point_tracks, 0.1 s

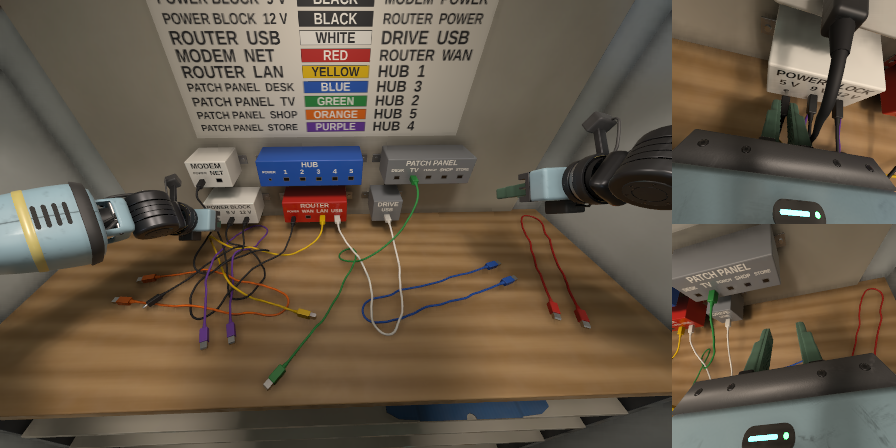R 351 -62 474, -8 0 100, 100 -6 8, 34. L -327 1 637, 1 8 100, 100 -1 -1, 11. Base. Head 0 40. Camera 480, 0 -76 -64
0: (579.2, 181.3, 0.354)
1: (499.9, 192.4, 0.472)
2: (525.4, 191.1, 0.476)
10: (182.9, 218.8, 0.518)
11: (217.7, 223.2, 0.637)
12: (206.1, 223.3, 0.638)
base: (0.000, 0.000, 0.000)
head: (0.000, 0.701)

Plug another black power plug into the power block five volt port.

0: (579.0, 181.3, 0.355)
1: (499.8, 192.4, 0.472)
2: (525.2, 191.1, 0.477)
10: (184.2, 217.0, 0.522)
11: (216.5, 221.8, 0.642)
12: (209.1, 221.8, 0.642)
